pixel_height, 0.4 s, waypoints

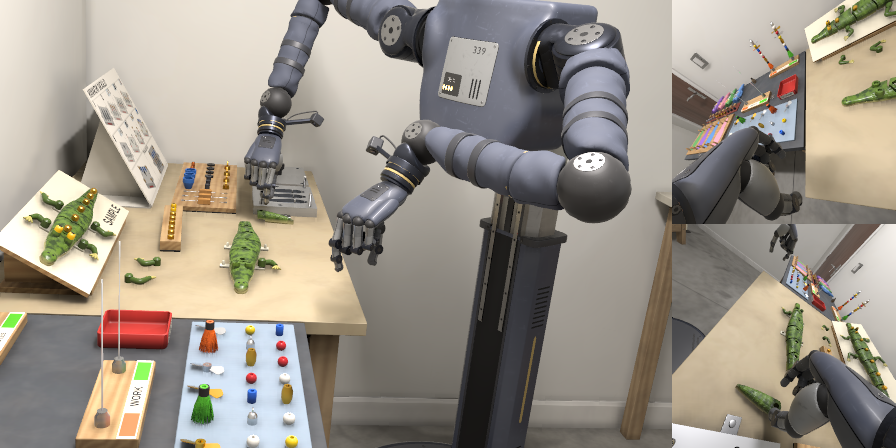R -113 466 1694, 0 100 0, -11 0 -99, 20, tips 15 23 125, 15 71 125, 6 43 74, -10 40 66, -22 39 60. L 70 424 1189, 0 100 0, 81 0 59, 34, tips 15 -13 124, 15 -80 125, 6 -43 74, -10 -41 66, -21 -39 60. Base. Camera 527, 3 29 96, 100 -9 0

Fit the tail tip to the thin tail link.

R266214017500500500501t500500500i500500500m500500500r500500499l500500499 L355260103t500500500i500500500m500499499r500500499l500500500
